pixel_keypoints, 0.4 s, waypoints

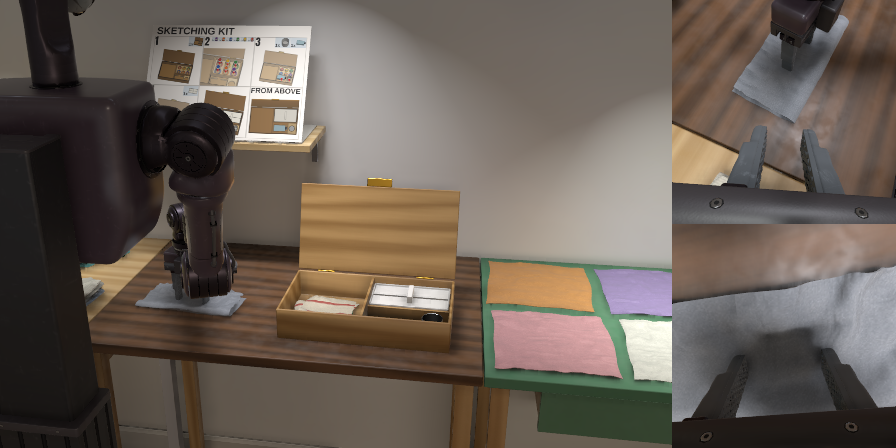R -352 176 1755, 1 93 36, 96 9 -28, 62. L -555 66 1696, 67 65 37, 17 36 -92, 29. Base. Camera 814, -1 -93 -36

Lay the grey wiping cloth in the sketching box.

R352542501342607501371613502 L226491500 B500500500
